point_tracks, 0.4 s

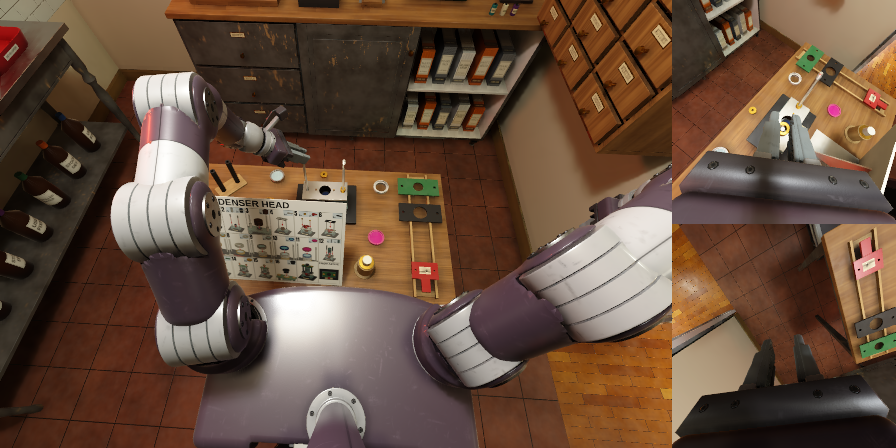R 582 32 684, -1 46 89, -95 -28 14, 29. L -96 -195 844, 64 7 77, 41 81 -42, 16. Base. Head 3 63. Camera 935, 0 -45 -89
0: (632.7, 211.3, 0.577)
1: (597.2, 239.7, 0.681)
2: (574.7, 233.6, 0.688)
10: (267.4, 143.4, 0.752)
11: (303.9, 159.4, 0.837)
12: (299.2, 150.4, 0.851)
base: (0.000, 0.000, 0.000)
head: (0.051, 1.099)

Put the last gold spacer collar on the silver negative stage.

0: (632.6, 211.3, 0.577)
1: (597.1, 239.7, 0.681)
2: (574.7, 233.6, 0.687)
10: (269.5, 150.8, 0.777)
11: (303.7, 163.6, 0.864)
12: (301.2, 158.7, 0.873)
head: (0.050, 1.097)
